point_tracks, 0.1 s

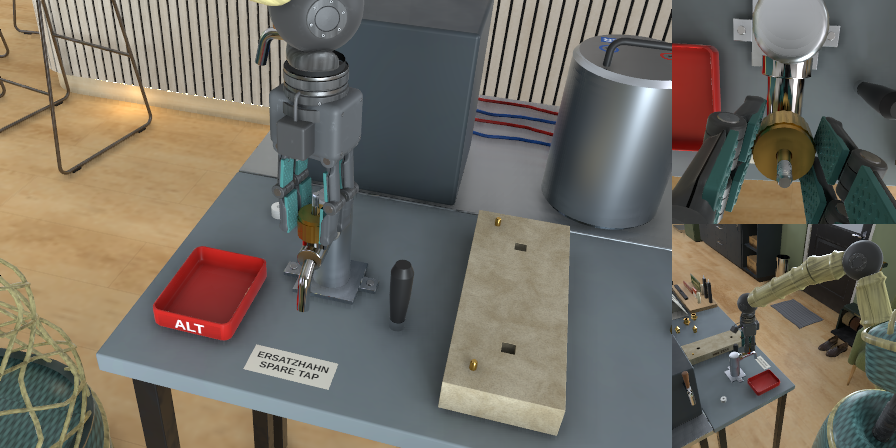R -23 -11 766, -2 82 57, 87 30 -39, 37. Camera 595, 3 -81 -59
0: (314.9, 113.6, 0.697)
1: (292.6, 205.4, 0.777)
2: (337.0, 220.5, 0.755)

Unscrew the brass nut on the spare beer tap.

0: (316.4, 113.8, 0.697)
1: (293.6, 211.7, 0.767)
2: (336.7, 213.3, 0.767)
